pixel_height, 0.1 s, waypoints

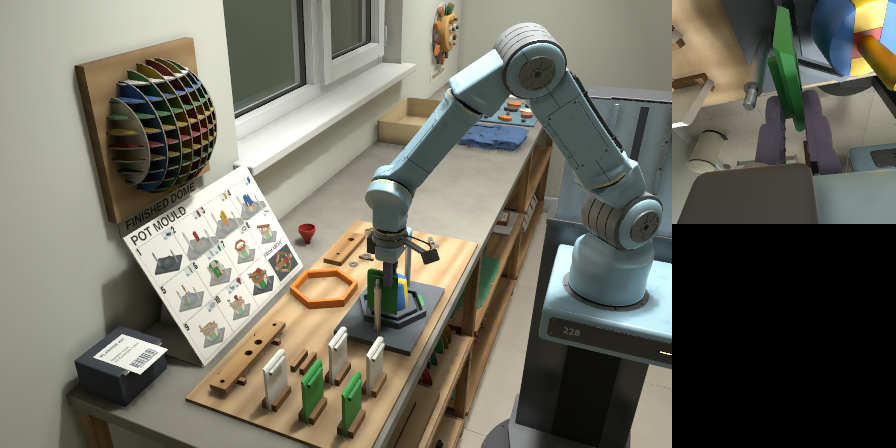R 93 639 1004, 0 100 0, 43 0 90, 14. Base. Camera 784, -1 45 89, 100 2 0

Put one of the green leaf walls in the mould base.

R388282138500500500486 B500500500
